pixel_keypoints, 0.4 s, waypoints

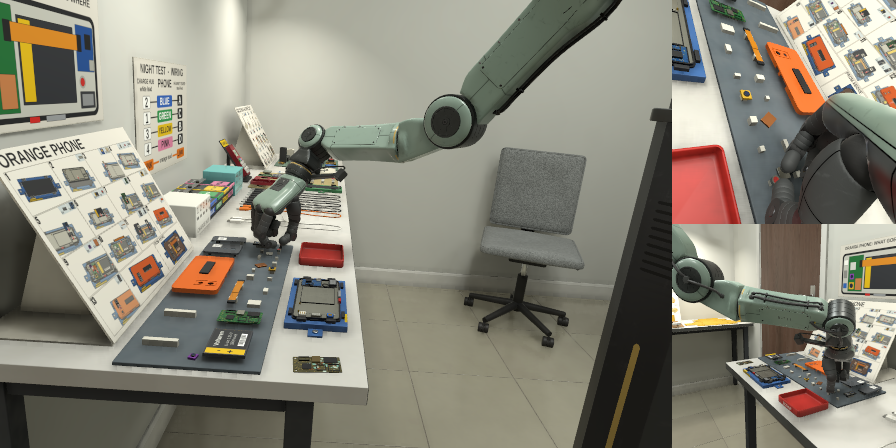R -135 53 1080, -8 96 27, -71 14 -69, 1, tips 22 41 129, 25 71 131, 8 52 89, -13 48 80. Base. Camera 376, 8 -96 -27

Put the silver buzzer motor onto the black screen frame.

R442463502445537504436540500t500500500i500500500m500500500r500500500 B500500500
